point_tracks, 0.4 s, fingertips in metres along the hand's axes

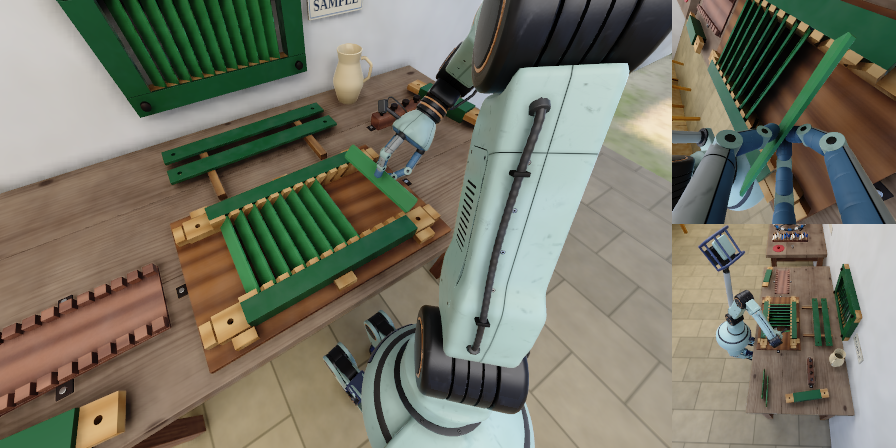R 109 -120 590, -56 74 38, 54 -2 84, 5, tips 0 -14 146, 7 5 144, -7 5 144. Base. Head -37 56. Camera 517, 0 -56 -83
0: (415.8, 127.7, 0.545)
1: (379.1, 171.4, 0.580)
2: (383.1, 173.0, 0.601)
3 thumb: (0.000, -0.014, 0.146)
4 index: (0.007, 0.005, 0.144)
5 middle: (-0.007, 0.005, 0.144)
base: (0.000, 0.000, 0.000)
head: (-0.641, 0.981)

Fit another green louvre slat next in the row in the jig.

0: (397.2, 140.1, 0.564)
1: (360.6, 179.8, 0.594)
2: (364.6, 182.1, 0.610)
3 thumb: (0.000, 0.000, 0.139)
4 index: (0.005, -0.006, 0.140)
5 middle: (-0.005, -0.005, 0.140)
head: (-0.639, 0.981)
